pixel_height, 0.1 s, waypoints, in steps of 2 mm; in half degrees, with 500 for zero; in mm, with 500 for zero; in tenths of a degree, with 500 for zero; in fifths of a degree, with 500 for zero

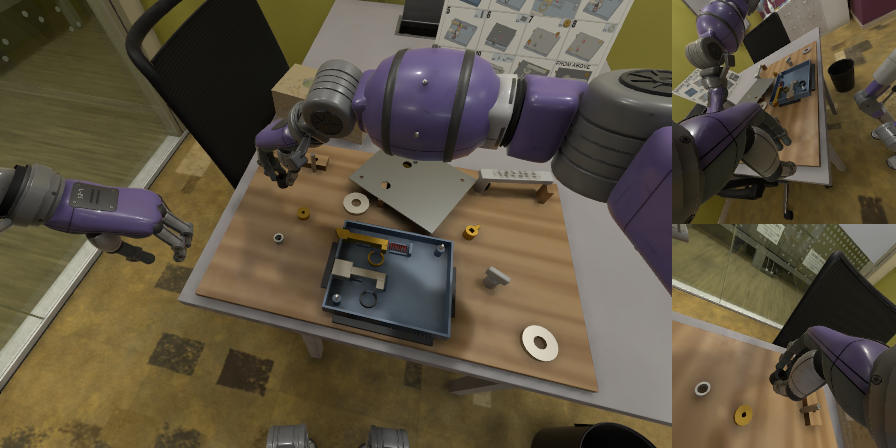R -97 424 371, 0 100 1, -83 -1 56, 13, tips 16 34 124, 24 64 125, 6 59 125, -10 42 57. L -247 381 190, 0 100 0, -96 0 -27, 26, tips 15 -26 124, 24 -67 125, 6 -67 125, -10 -40 66. Base. Head 0 58. Camera 1246, 0 85 53, 100 0 0

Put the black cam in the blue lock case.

R298194410499486499487t501519493i498490497m500492496r500501498 L161252432500500500499t500500500i500500500m500501500r500500500 B500500500 E502497
